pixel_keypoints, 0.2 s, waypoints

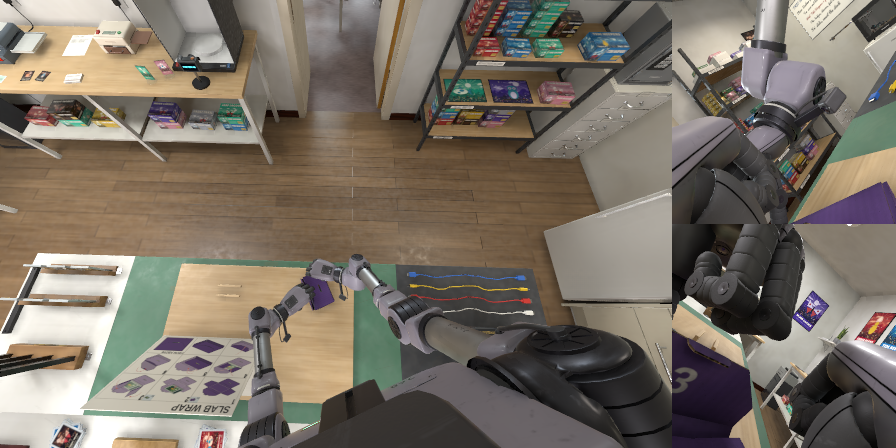R -117 209 957, -57 13 81, -78 -38 -50, 5, tips 14 21 108, 22 42 64, 5 40 64, -11 38 59, -27 36 54. L -95 281 904, 38 -3 92, -65 70 29, 10, tips 15 -17 108, 22 -41 64, 5 -44 74, -11 -40 66, -27 -38 60. Base. Camera 1026, 0 -33 -94

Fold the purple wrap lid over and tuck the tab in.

R487574499475574502468570496t501497500i500500500m500500500r500499501l500499500 L466615512480601506483597509t501499500i500500500m500500500r500500500l500500500 B500500500
